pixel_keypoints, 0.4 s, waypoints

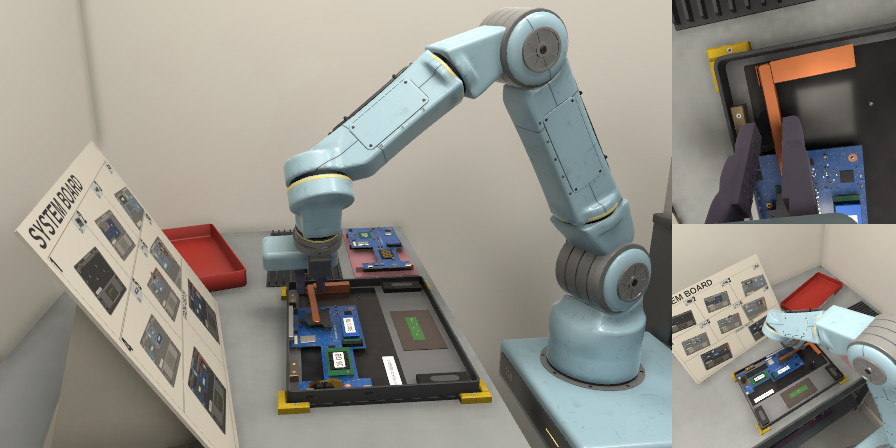R -29 90 918, -4 74 67, 99 -4 10, 18. Camera 1257, -2 -96 -29

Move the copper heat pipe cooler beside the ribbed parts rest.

R479512504466600504491598503
